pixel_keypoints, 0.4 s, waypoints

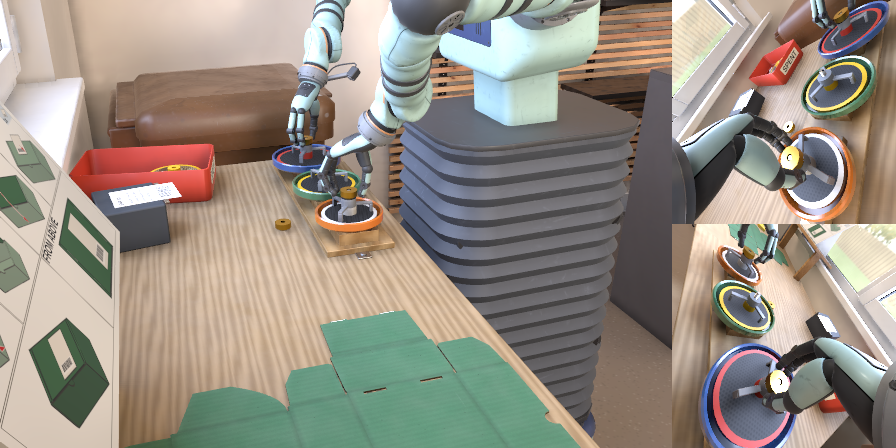R -64 -183 1442, 2 90 43, -52 38 -77, 35, tips 13 16 105, 20 63 106, 5 63 105. L 21 -59 1171, 2 91 42, 96 11 -28, 35, tips 13 -16 104, 20 -63 106, 5 -63 105. Base. Camera 529, -2 -91 -42

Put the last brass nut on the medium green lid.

R467287501469363505468377496t500499500i500501500m500502500 L508327492527432491493426494t499503500i500497500m500497501 B500500500
